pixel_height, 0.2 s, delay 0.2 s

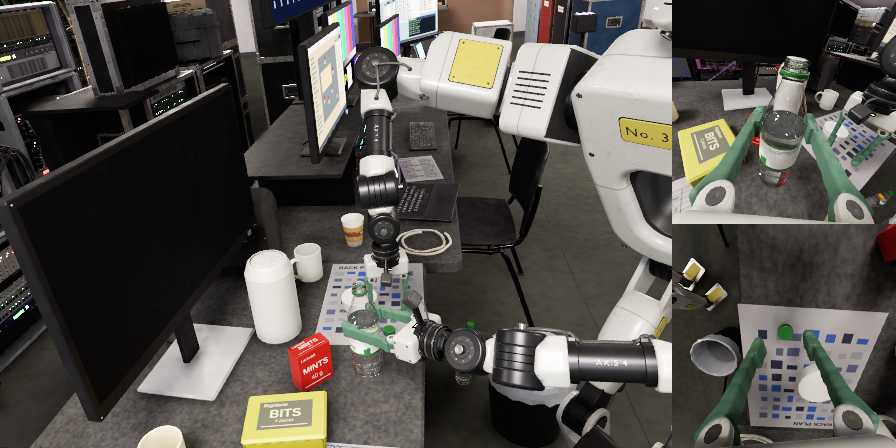R 59 768 1013, 0 100 0, -100 0 -9, 60. L -9 633 816, -73 18 66, 67 0 74, 58. Camera 833, -4 45 89, 100 9 0

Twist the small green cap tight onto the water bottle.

R388324025500500500500 L360319200500500500490
